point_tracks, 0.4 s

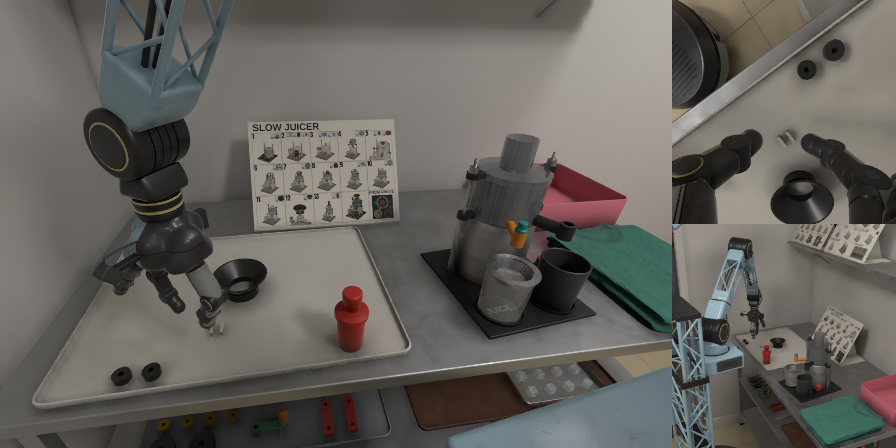R -235 135 540, -1 86 51, -89 -25 39, 41, tips 0 -35 176, 30 125 157, 0 29 178, -30 125 157. Camera 500, 1 -86 -51
0: (171.0, 245.6, 0.478)
1: (202.7, 313.7, 0.528)
2: (175.7, 300.6, 0.552)
3: (0.000, -0.035, 0.176)
4: (0.030, 0.125, 0.157)
5: (0.000, 0.029, 0.178)
6: (-0.030, 0.125, 0.157)

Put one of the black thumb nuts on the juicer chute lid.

0: (103.6, 284.1, 0.455)
1: (143.0, 349.0, 0.509)
2: (117.0, 338.1, 0.525)
3: (0.000, -0.032, 0.176)
4: (0.030, 0.124, 0.158)
5: (0.000, 0.024, 0.177)
6: (-0.030, 0.124, 0.158)
